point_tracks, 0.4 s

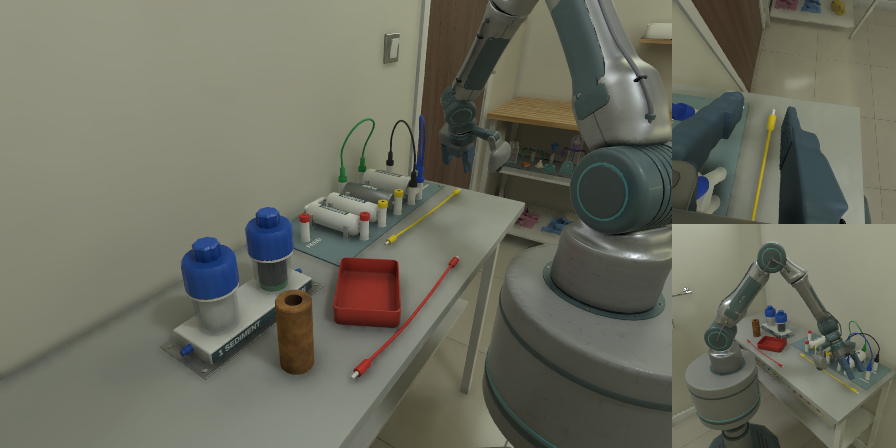R 378 -169 1208, 33 47 82, 73 42 -54, 49. Base. Camera 508, 0 -89 -46
0: (461.6, 138.5, 1.110)
1: (454.6, 160.9, 1.227)
2: (476.1, 169.0, 1.189)
base: (0.000, 0.000, 0.000)

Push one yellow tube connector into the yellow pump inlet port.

0: (463.7, 147.4, 1.110)
1: (458.5, 162.4, 1.231)
2: (482.3, 166.5, 1.197)
